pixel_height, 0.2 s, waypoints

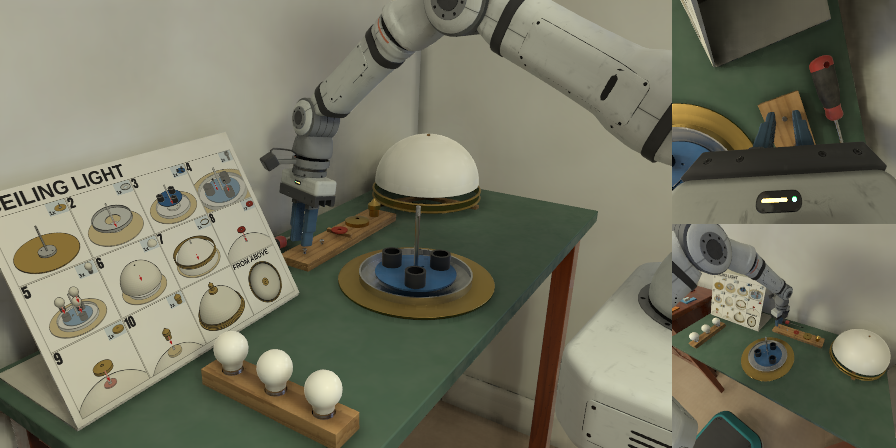R -69 446 1065, -14 98 -11, -63 0 78, 24. Base. Camera 497, 0 37 93, 100 1 0

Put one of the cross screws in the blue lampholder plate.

R301241040501501500494 B500500500
